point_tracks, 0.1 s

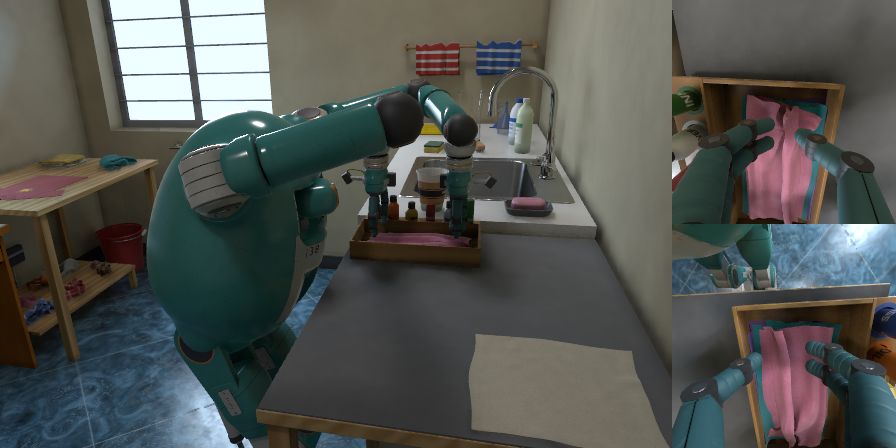R 100 2 1287, 4 92 38, 25 -38 89, 47, tips 0 -33 146, 12 31 147, -12 31 147. L 287 10 1250, 6 92 38, -25 38 -89, 21, tips 0 20 145, 12 -18 146, -12 -18 146. Base. Camera 524, -4 -94 -35
0: (375.3, 176.7, 1.241)
1: (373.5, 229.1, 1.257)
2: (378.3, 218.6, 1.317)
3: (0.000, -0.033, 0.146)
4: (0.012, 0.031, 0.147)
5: (-0.012, 0.031, 0.147)
10: (457.8, 178.9, 1.204)
11: (455.8, 230.7, 1.232)
12: (456.5, 223.8, 1.269)
13: (0.000, 0.020, 0.145)
14: (0.012, -0.018, 0.146)
15: (-0.012, -0.018, 0.146)
base: (0.000, 0.000, 0.000)

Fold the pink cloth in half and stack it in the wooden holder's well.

0: (375.2, 176.7, 1.241)
1: (373.5, 229.2, 1.257)
2: (378.3, 218.6, 1.317)
4: (0.012, 0.032, 0.147)
5: (-0.012, 0.032, 0.147)
10: (457.8, 177.7, 1.203)
11: (455.7, 230.2, 1.227)
12: (456.6, 222.1, 1.271)
13: (0.000, 0.024, 0.145)
14: (0.012, -0.022, 0.147)
15: (-0.012, -0.022, 0.147)
